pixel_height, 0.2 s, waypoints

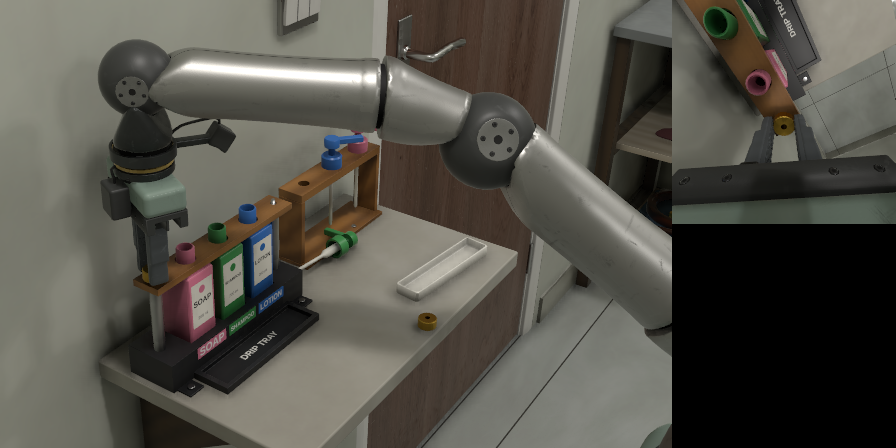R -193 587 920, -1 100 0, 53 1 -85, 22. Camera 742, 1 50 87, 100 -2 0

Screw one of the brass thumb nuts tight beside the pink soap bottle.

R152265155500558500494
